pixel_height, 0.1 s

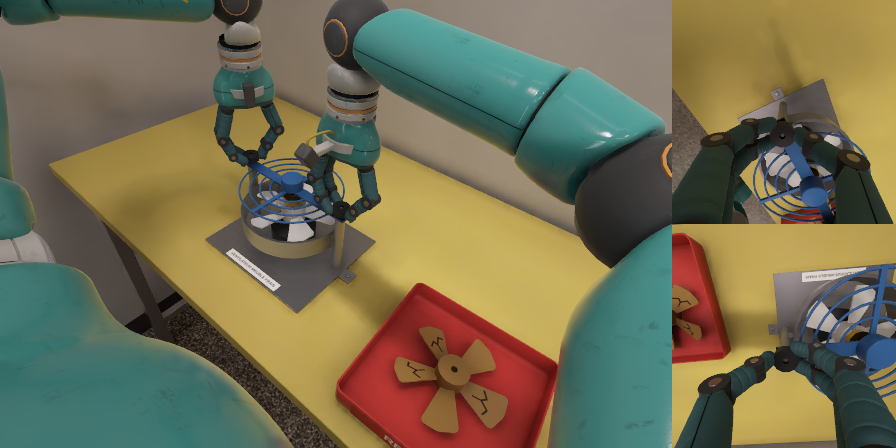R 31 345 410, 0 100 0, -75 0 66, 16, tips 0 -17 145, 12 15 146, -12 18 146. L -122 345 541, 0 100 1, 93 -1 38, 16, tips 0 17 145, 12 -15 146, -12 -16 146. Base. Camera 488, 4 68 73, 100 -7 0

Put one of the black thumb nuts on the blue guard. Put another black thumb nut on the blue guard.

R340206141500555500485t500520491i500486494m500483494 L250152142500555500485t500480491i500514494m500515494 B500500500
